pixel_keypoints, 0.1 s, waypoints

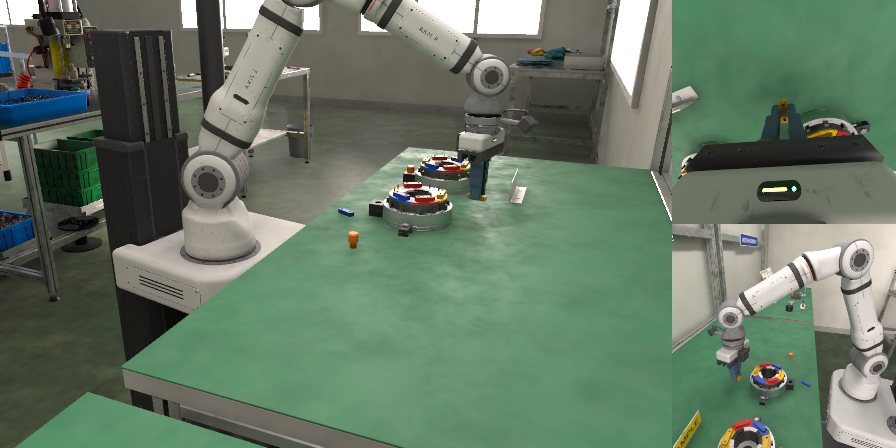R 277 -62 1116, 0 94 35, -60 28 -75, 11. Base. Camera 389, 1 -94 -35

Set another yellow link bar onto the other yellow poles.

R634346500631436496625438505 B501500500
